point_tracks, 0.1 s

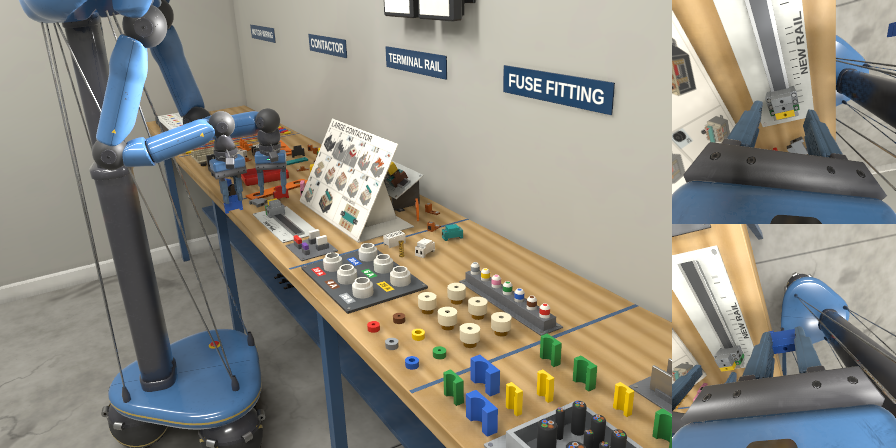R -309 -79 1930, 8 92 38, -89 24 -38, 31. L -202 -110 2064, 4 93 36, -100 5 -2, 59. Base. Camera 1623, -8 -92 -38
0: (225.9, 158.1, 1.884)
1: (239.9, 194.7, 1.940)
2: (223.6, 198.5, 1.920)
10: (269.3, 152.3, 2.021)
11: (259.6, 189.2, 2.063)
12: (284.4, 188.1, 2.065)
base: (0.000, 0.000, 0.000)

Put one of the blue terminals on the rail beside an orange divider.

0: (225.9, 158.1, 1.884)
1: (235.0, 195.8, 1.934)
2: (228.6, 197.3, 1.926)
10: (268.8, 151.9, 2.027)
11: (259.0, 188.1, 2.074)
12: (283.2, 188.5, 2.064)
